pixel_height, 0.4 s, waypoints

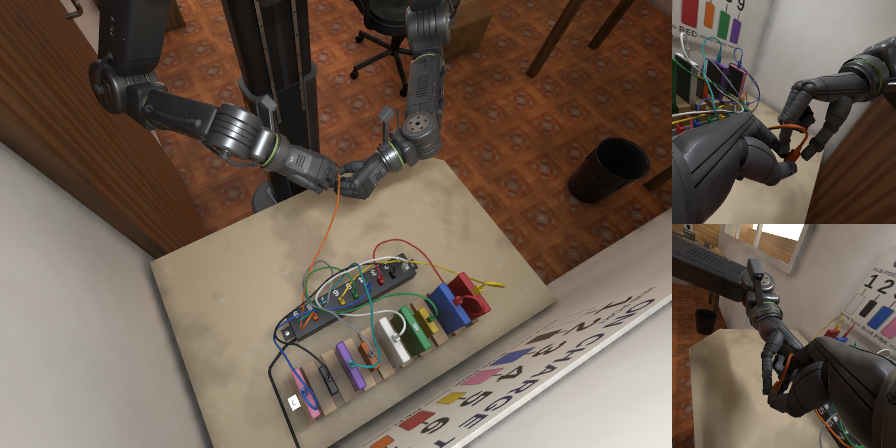R -18 594 385, 25 94 23, 92 -15 -37, 10, tips 13 23 104, 13 55 105, 5 37 62, -8 33 56, -18 33 50. L -11 614 386, -88 44 19, 21 2 98, 0, tips 13 -32 104, 13 -46 106, 5 -38 53, -9 -36 47, -19 -35 43. Base. Camera 759, 1 90 43, 100 -1 0

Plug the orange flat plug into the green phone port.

R323175163500500500494t500504500i501495500m500500499r500500500l500500500 L327179146500500500501t502484493i504521491m500500500r500501500l500500500 B500500500
